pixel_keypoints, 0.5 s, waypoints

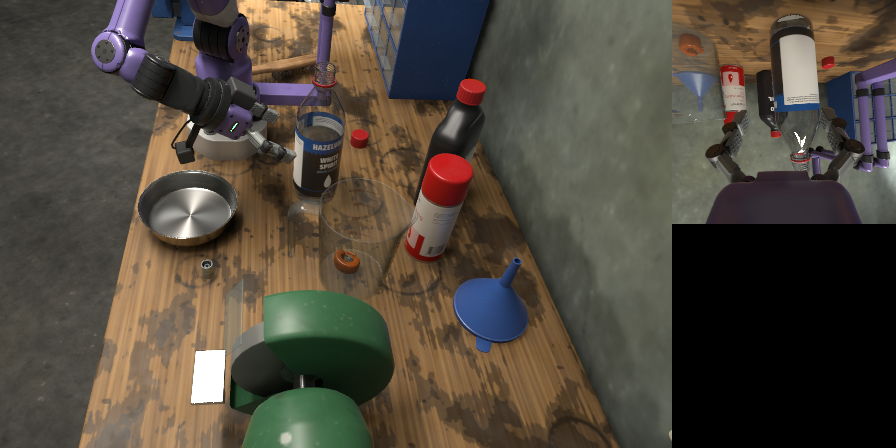R -77 -129 764, 69 24 68, -33 -73 59, 82. Camera 621, 10 -68 -73

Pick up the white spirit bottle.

R391334537472395535447336531
